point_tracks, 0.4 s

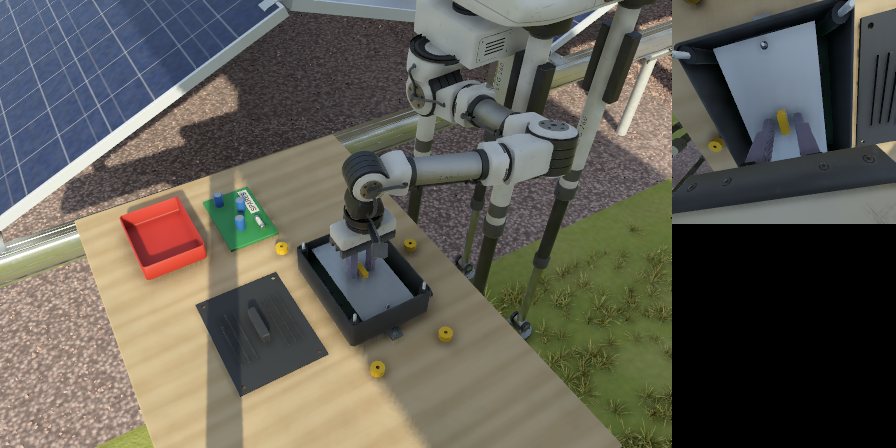R 48 82 1126, 0 71 70, -87 35 -35, 28. Base. Camera 914, 0 -71 -70
0: (362.3, 220.8, 1.042)
1: (371.3, 261.6, 1.135)
2: (349.3, 271.1, 1.118)
base: (0.000, 0.000, 0.000)

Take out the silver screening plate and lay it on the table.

0: (362.5, 220.9, 1.042)
1: (365.8, 264.1, 1.130)
2: (355.2, 268.7, 1.122)
